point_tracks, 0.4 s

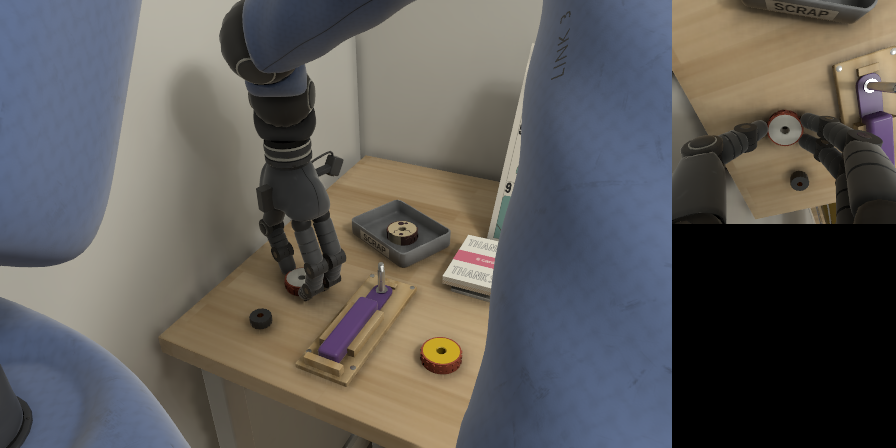R -50 68 890, 5 84 53, 63 38 -67, 41, tips 0 -33 176, 15 31 178, -15 31 178. Camera 553, -6 -84 -53
0: (292.1, 197.7, 0.826)
1: (287.2, 262.0, 0.911)
2: (313.1, 281.0, 0.870)
3: (0.000, -0.033, 0.176)
4: (0.015, 0.031, 0.178)
5: (-0.015, 0.031, 0.178)

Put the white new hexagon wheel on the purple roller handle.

0: (291.7, 193.7, 0.823)
1: (290.2, 261.1, 0.902)
2: (309.0, 274.8, 0.872)
3: (0.000, -0.018, 0.172)
4: (0.015, 0.019, 0.175)
5: (-0.015, 0.020, 0.175)
